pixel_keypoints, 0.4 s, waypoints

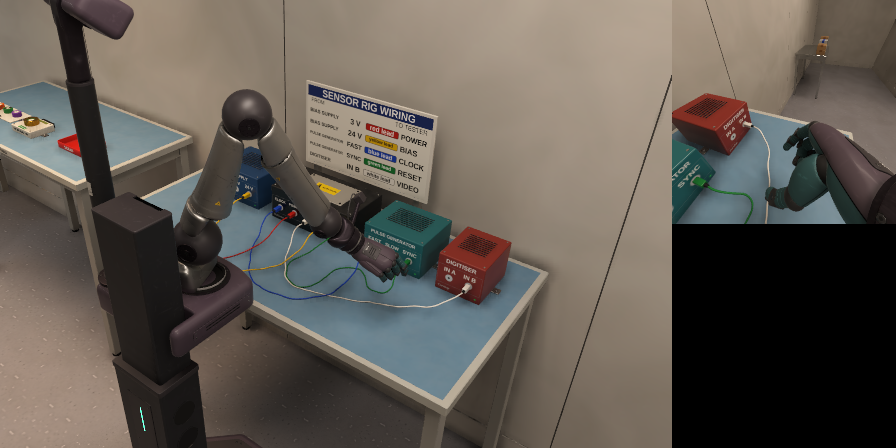R 140 112 1567, 31 45 84, 82 31 -47, 40, tips 15 9 124, 15 85 125, 6 44 74, -10 41 66, -21 40 59. Base. Camera 1077, 3 -85 -53

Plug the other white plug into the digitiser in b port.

R519528491521551492543566489t500500499i500500500m500500500r500500499l500499501 B500500500
